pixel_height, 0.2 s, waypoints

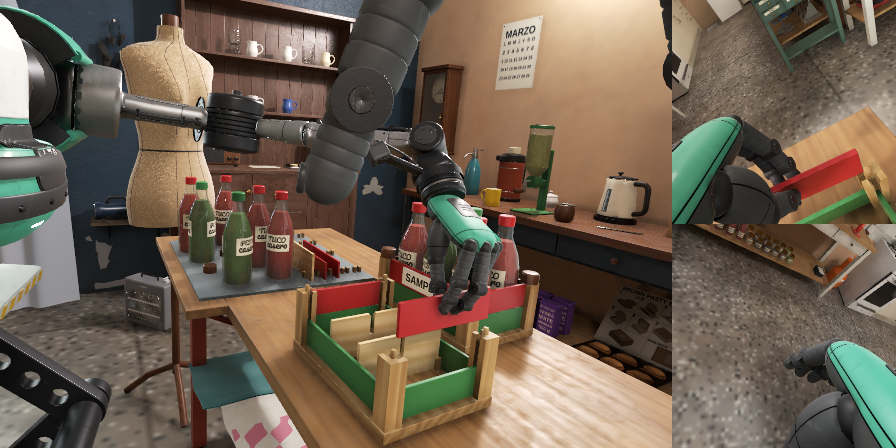R 58 9 120, -1 100 1, 100 1 -4, 96, tips 15 -12 123, 21 106 124, 4 106 125, -13 107 122, -28 104 102. L 151 200 515, -12 99 -12, -50 4 87, 1, tips 15 -38 124, 24 -54 126, 6 -55 125, -10 -43 56, -22 -42 51. Base. Camera 368, 1 21 98, 100 -6 0

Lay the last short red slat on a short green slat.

R540176359t500500500i500500500m500500500r500500500 L446303166502498498499t501489497i498507497m499504498r500500500l500500500 B500500500
